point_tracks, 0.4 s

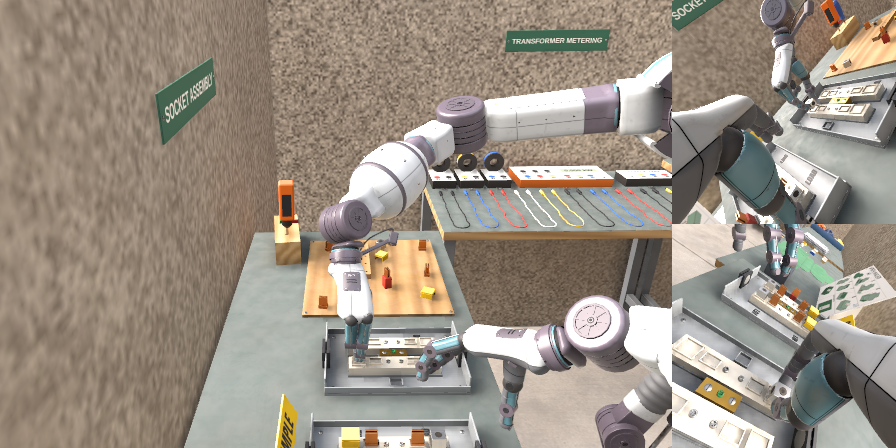R 44 246 1104, 2 91 42, 0 42 -91, 7, tips 22 38 153, 24 77 154, 9 55 79. L 212 273 900, -30 84 45, 80 47 -36, 119, tips 21 14 152, 30 -130 154, 6 -130 154. Base. Camera 1592, -1 -91 -41
0: (357.1, 295.1, 1.054)
1: (356.8, 342.5, 1.117)
2: (357.4, 350.9, 1.092)
3: (0.022, 0.038, 0.153)
4: (0.024, 0.077, 0.154)
5: (0.009, 0.055, 0.079)
10: (497.6, 335.9, 0.846)
11: (505.1, 417.3, 0.875)
12: (428.7, 367.2, 0.924)
13: (0.021, 0.014, 0.152)
14: (0.030, -0.130, 0.154)
15: (0.006, -0.130, 0.154)
base: (0.000, 0.000, 0.000)

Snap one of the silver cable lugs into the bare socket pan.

0: (357.0, 298.3, 1.056)
1: (356.6, 346.4, 1.115)
2: (356.8, 352.7, 1.097)
3: (0.022, 0.045, 0.152)
4: (0.024, 0.071, 0.153)
10: (497.7, 336.0, 0.845)
11: (505.2, 417.4, 0.875)
12: (428.8, 367.3, 0.924)
